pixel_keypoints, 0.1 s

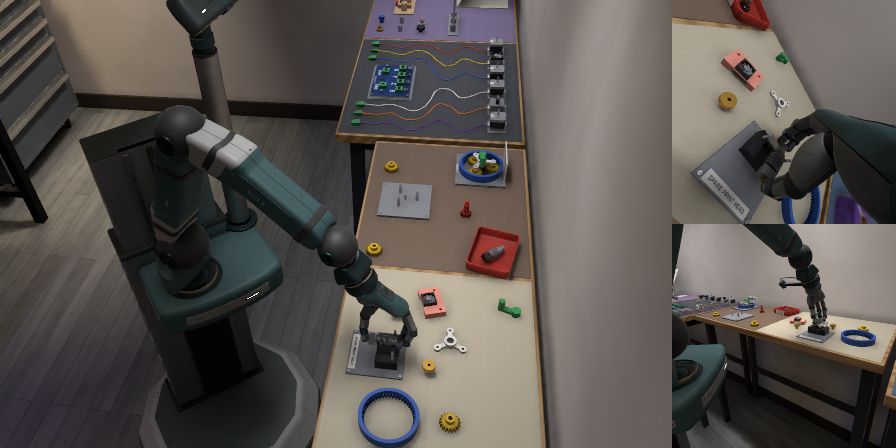R 96 228 1293, -10 87 48, 99 13 -2, 54, tips 15 11 124, 24 81 126, 6 79 125. Base. Camera 1117, -5 -73 -68

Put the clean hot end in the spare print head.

R555600507532670506562676506t501506500i499496500m500497500 B500500500
